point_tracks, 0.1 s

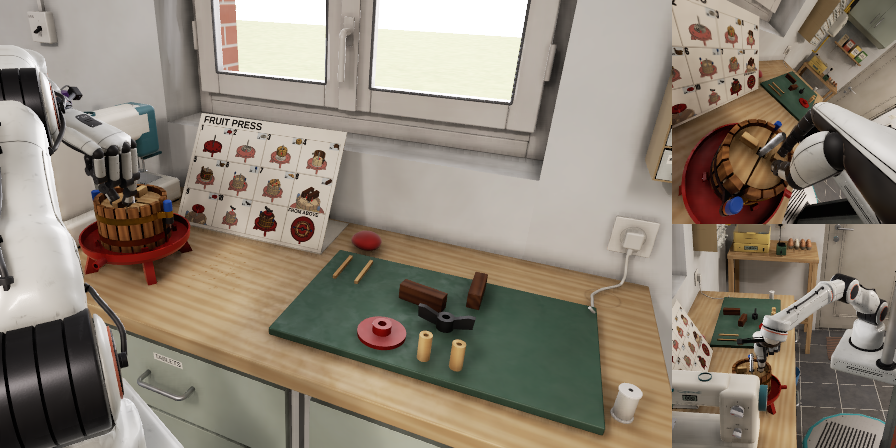R -453 -56 1059, 6 92 39, 98 3 -21, 0, tips 25 51 176, 23 80 178, 9 64 89, -15 61 79, -31 59 72. Base. Camera 582, 3 -91 -42
0: (105.5, 139.9, 1.013)
1: (114.8, 196.1, 1.062)
2: (123.2, 196.3, 1.057)
3: (0.025, 0.051, 0.176)
4: (0.023, 0.080, 0.178)
5: (0.009, 0.064, 0.089)
6: (-0.015, 0.061, 0.079)
7: (-0.031, 0.059, 0.072)
base: (0.000, 0.000, 0.000)

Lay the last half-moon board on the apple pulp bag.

0: (106.2, 139.1, 1.014)
1: (115.1, 195.4, 1.062)
2: (123.7, 195.5, 1.058)
3: (0.024, 0.076, 0.166)
4: (0.028, 0.053, 0.167)
5: (0.009, 0.063, 0.089)
6: (-0.014, 0.061, 0.079)
7: (-0.030, 0.059, 0.073)
